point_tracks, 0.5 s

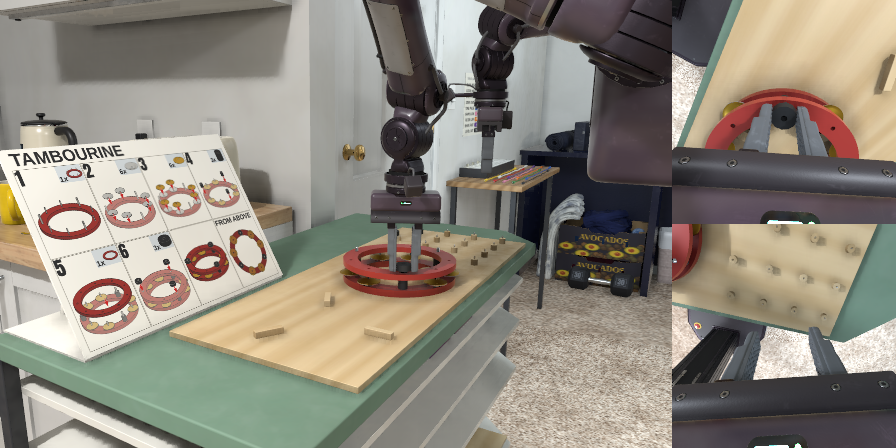R 315 -122 1189, 0 98 21, 22 -21 95, 51. L 113 66 946, 0 98 22, -100 -2 8, 25. Base. Camera 334, 0 -98 -22
0: (488.9, 106.2, 1.164)
1: (486.0, 166.6, 1.156)
2: (485.0, 162.9, 1.223)
10: (404.5, 191.3, 0.920)
11: (389.2, 262.2, 0.948)
12: (416.1, 262.8, 0.944)
base: (0.000, 0.000, 0.000)

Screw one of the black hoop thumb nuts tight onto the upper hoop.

0: (489.1, 106.0, 1.163)
1: (486.2, 166.5, 1.155)
2: (485.2, 162.7, 1.223)
10: (404.1, 191.2, 0.919)
11: (397.2, 259.6, 0.962)
12: (407.7, 265.4, 0.929)
